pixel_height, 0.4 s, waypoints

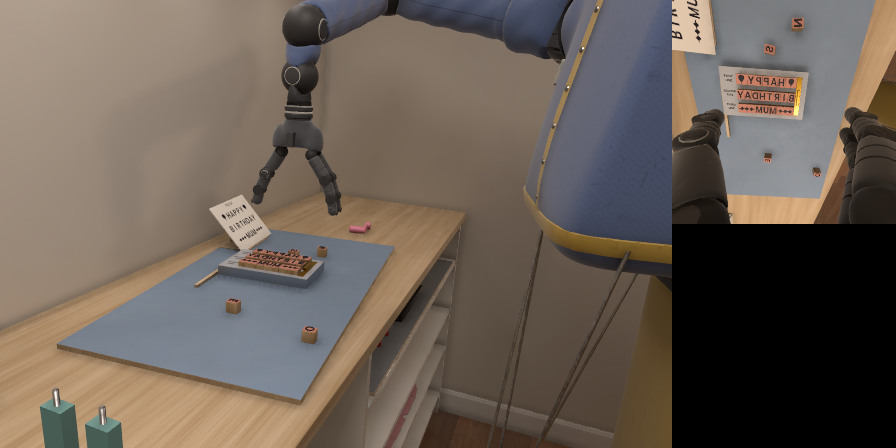R -76 265 1092, -1 100 -1, 96 0 -28, 152, tips 0 -92 177, 15 90 178, -15 91 178. Base. Camera 455, 1 28 96, 100 -5 0

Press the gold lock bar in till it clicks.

done
